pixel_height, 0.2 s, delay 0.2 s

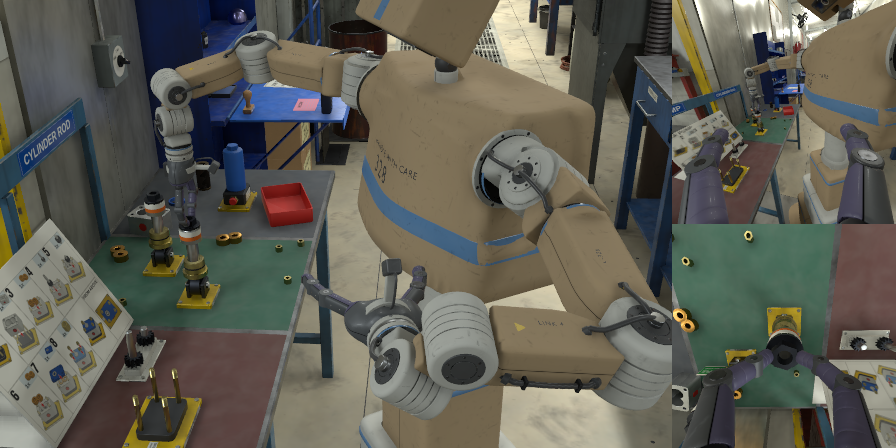R -364 791 1593, 1 100 0, -15 0 -99, 25, tips 0 -20 146, 0 21 146. L 20 528 868, -18 7 98, 98 6 17, 126, tips 0 75 146, 0 -74 147. Base. Camera 1013, -1 46 89, 100 3 0

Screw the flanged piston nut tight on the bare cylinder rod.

R187216222500603500485t500519492i500475490 L363277485500500500500 B500500500
